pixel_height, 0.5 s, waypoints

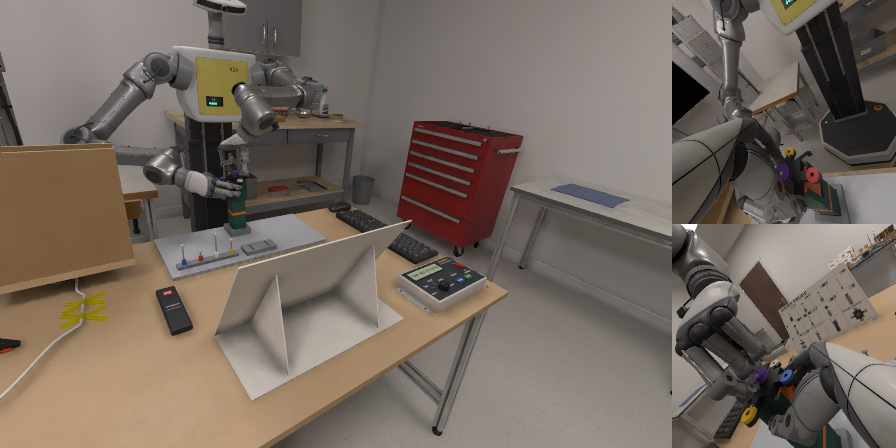R -306 377 1049, 76 31 57, 60 0 -80, 39, tips 14 22 134, 26 77 136, 7 77 135, -11 47 60. L -302 332 1054, 0 100 -1, 90 0 -44, 11, tips 17 -32 122, 18 -70 123, 7 -48 68, -11 -46 61. Base. Camera 557, 4 42 91, 100 -10 0

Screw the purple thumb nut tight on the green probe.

R234186179500500500485t503531491i497484496m499485495r500500500 L235173225501504500489t500498499i500502499m500500500r500499500 B500500500
